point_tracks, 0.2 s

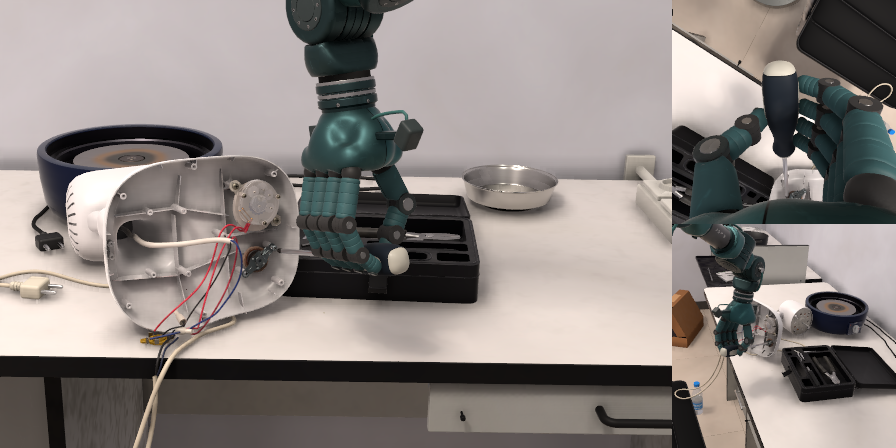R 32 27 1073, 13 98 15, -82 19 -54, 24, tips 0 -24 145, 35 18 146, 12 19 146, -12 18 146, -35 16 147. Camera 510, 2 -94 -33
0: (350.9, 132.6, 1.055)
1: (383.4, 245.4, 1.084)
2: (348.7, 254.3, 1.061)
3: (0.000, -0.024, 0.145)
4: (0.035, 0.018, 0.146)
5: (0.012, 0.019, 0.146)
6: (-0.012, 0.018, 0.146)
7: (-0.035, 0.016, 0.147)

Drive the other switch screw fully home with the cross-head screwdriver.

0: (333.6, 137.1, 1.044)
1: (375.8, 244.8, 1.079)
2: (353.6, 255.2, 1.064)
3: (0.000, 0.004, 0.133)
4: (0.035, 0.006, 0.142)
5: (0.012, 0.005, 0.140)
6: (-0.012, 0.008, 0.143)
7: (-0.035, 0.006, 0.143)
